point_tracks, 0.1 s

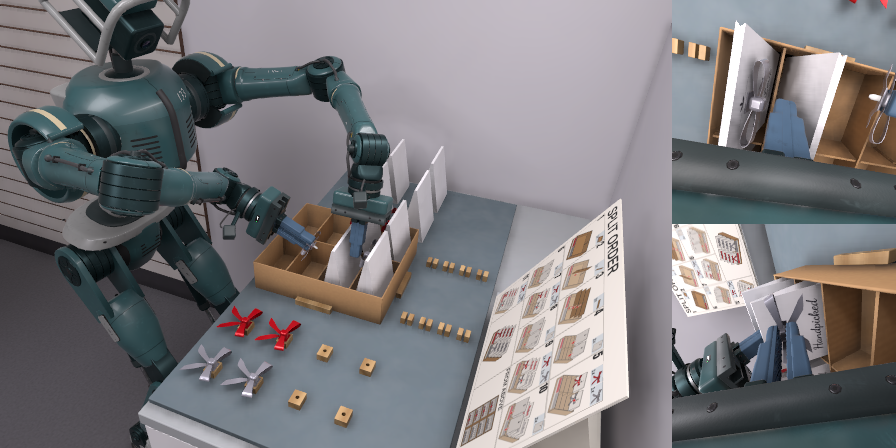R -59 35 1089, 84 54 -8, -38 68 63, 7. L 41 53 1095, -11 93 34, -92 -22 31, 0. Base. Camera 778, 1 -83 -55
0: (256.9, 208.2, 1.098)
1: (308.2, 235.8, 1.080)
2: (303.6, 244.6, 1.097)
10: (362.7, 193.0, 1.055)
11: (350.4, 248.1, 1.098)
12: (359.6, 250.5, 1.092)
base: (0.000, 0.000, 0.000)

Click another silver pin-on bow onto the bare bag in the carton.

0: (262.6, 214.7, 1.141)
1: (313.9, 233.0, 1.109)
2: (311.6, 242.5, 1.126)
10: (362.8, 192.9, 1.055)
11: (350.4, 248.0, 1.098)
12: (359.7, 250.4, 1.092)
